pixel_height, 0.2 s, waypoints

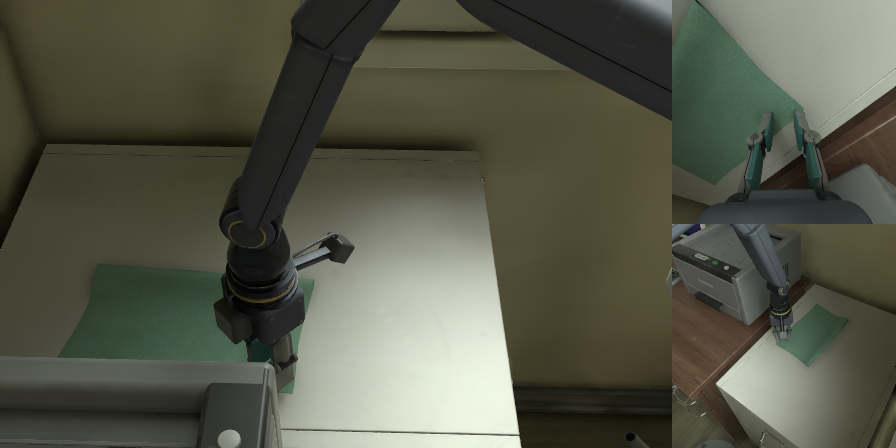R -72 709 481, 0 100 0, 66 0 -75, 26. Camera 739, 0 72 70, 100 0 0

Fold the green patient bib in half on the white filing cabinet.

R273370022500500500500
